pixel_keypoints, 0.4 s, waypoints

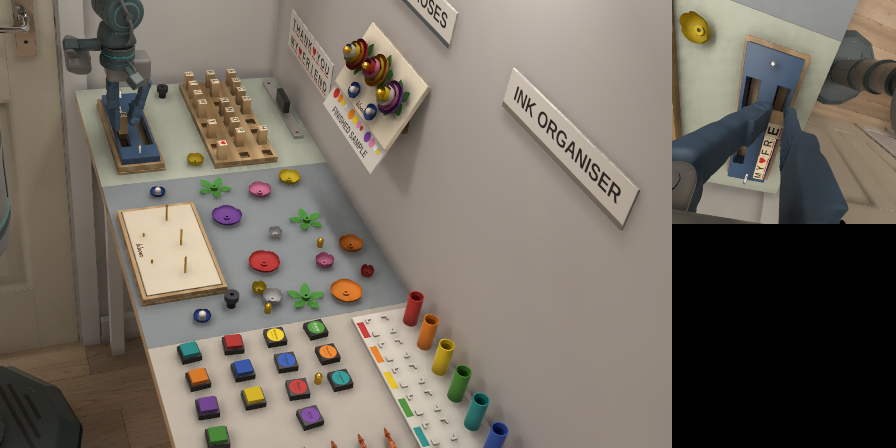R -439 -208 1722, -15 77 62, -92 12 -37, 17. Base. Camera 1886, 13 -77 -62

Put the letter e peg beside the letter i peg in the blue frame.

R283273504289350502279351505 B500500500
